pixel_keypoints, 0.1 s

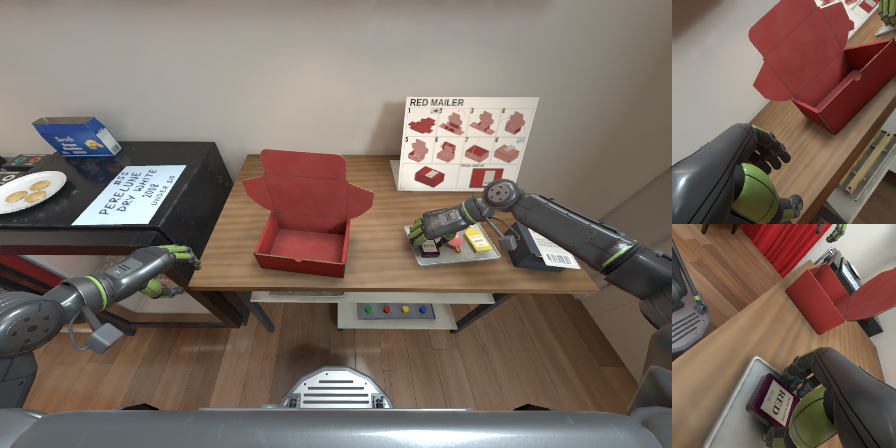R 262 59 649, 1 52 85, -100 5 -2, 50, tips 15 12 125, 21 77 126, 4 77 126, -13 75 122, -27 74 109. L -325 116 491, 10 41 91, -36 86 -35, 40, tips 14 -20 124, 21 -75 125, 4 -75 125, -13 -75 122, -28 -77 109. Base. Head 0 50. Camera 1377, 0 -64 -77

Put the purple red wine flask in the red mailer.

R606497503599529502581531503t500509499i500496499m500497499r500498499l500500500 L300558500341600498359557502t500500500i500500500m500500500r500500499l500501499 B500500500
